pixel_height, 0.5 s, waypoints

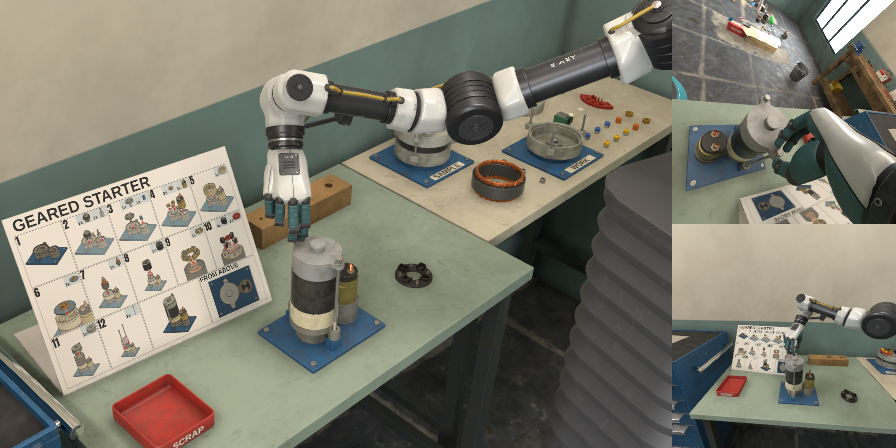R -24 901 1329, -1 100 0, 14 0 -99, 15, tips 14 32 124, 24 62 125, 6 62 126, -10 40 66, -22 39 59. Base. Camera 1107, 3 56 83, 100 -5 0

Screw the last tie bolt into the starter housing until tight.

R295228206500510499485t501506500i500493500m500492499r500500499l501500498 B500500500
